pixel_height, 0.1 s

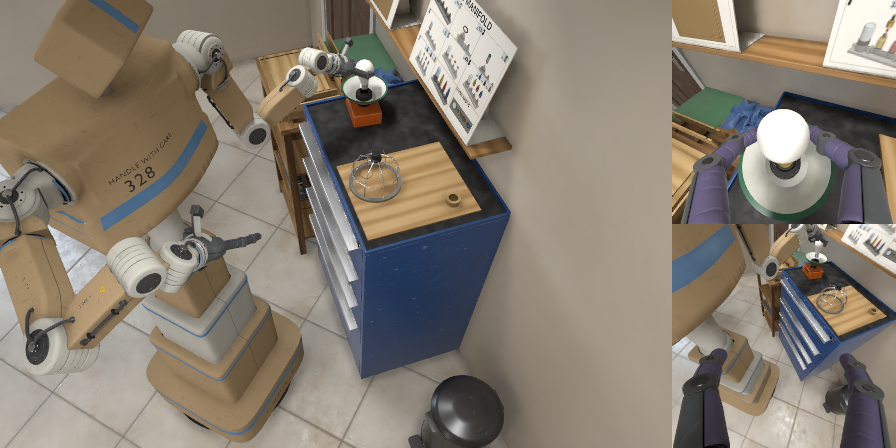R -266 886 654, 14 64 76, 99 -4 -15, 126, tips 0 -74 146, 0 74 147. L 62 1032 1416, 64 54 55, 65 -1 -76, 52, tips 0 34 146, 0 -35 146. Base. Camera 1227, -2 79 61, 100 3 0

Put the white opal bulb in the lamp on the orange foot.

R222233341 L363068194500500500485t500482496i500527493 B500500500
